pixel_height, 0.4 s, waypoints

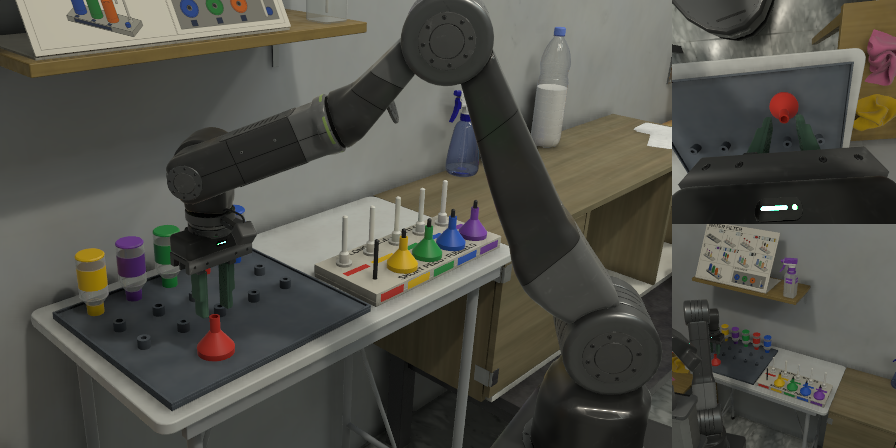R -167 551 990, 0 100 0, -71 0 -71, 33. Base. Camera 641, 1 39 92, 100 -2 0

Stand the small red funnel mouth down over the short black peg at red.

R214320061 B500500500
